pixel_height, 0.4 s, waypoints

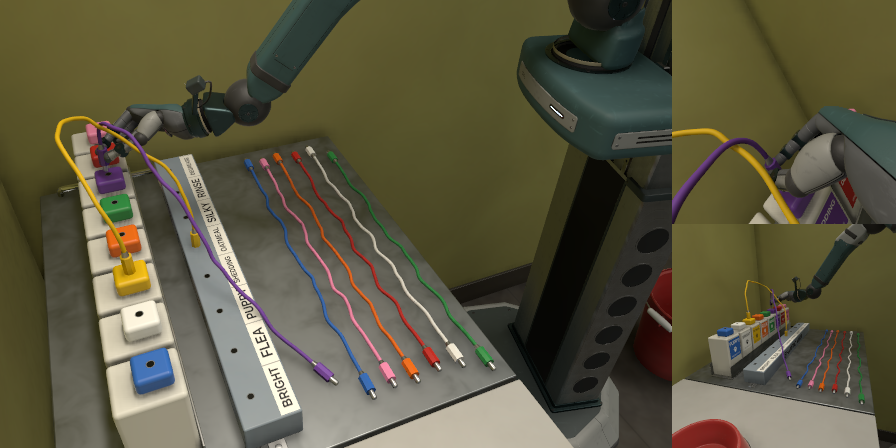R -359 511 798, -65 33 -69, -73 0 69, 3, tips 16 34 125, 16 58 126, 7 45 62. Base. Camera 726, 1 64 77, 100 -1 0

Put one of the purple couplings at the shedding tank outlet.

R108152209500500500497t503514495i502487496m500500500 B500500500
